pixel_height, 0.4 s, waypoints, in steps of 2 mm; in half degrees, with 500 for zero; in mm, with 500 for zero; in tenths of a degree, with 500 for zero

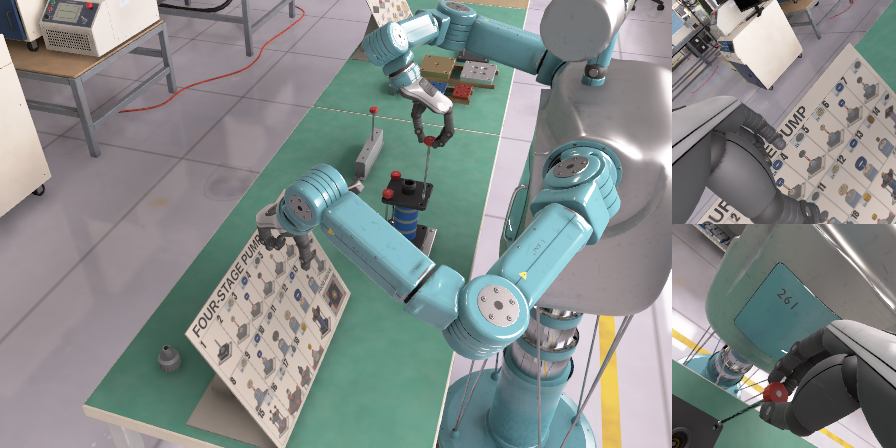R 202 642 1116, 1 100 1, 91 -1 -42, 17, tips 15 30 124, 24 62 125, 6 61 125. L -81 675 782, 9 99 11, 79 0 -61, 44, tips 15 -6 124, 15 -87 125, 6 -44 74. Base. Camera 1783, 0 62 79, 100 0 0

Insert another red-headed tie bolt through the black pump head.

R425169531500500499485t500514496i499493498m500491496 L286253554500500500499t500500500i500500500m500500500 B500500500
